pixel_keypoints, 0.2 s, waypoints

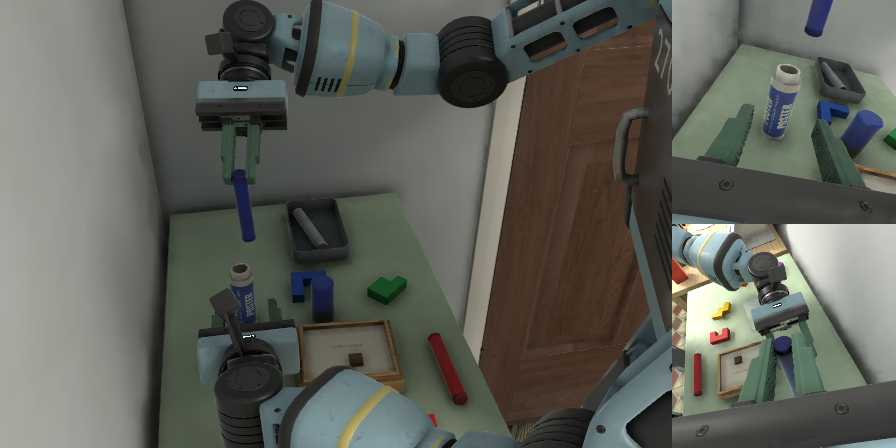R -118 -63 810, 1 92 -39, -100 1 1, 16. L -115 113 849, -15 -34 93, 99 -9 13, 56. Base. Camera 1405, -1 -82 -57

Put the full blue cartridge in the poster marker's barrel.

R416305517407419505392418508 L410679538436606533379614533 B500500500
